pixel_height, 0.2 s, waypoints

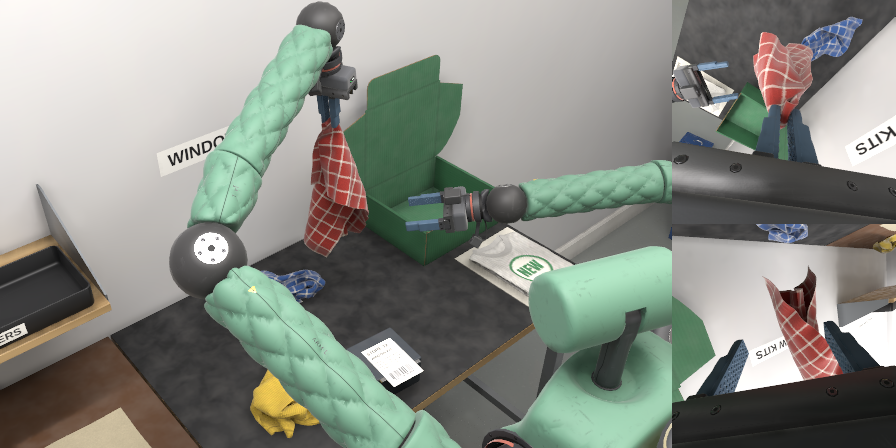R 158 983 1373, -97 21 14, -14 1 -99, 86. L -22 722 1336, 7 99 13, -90 0 44, 10. Base. Camera 1223, -1 59 81, 100 2 0

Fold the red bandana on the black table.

R407215233501504506496 L327116505500495500495 B500500500
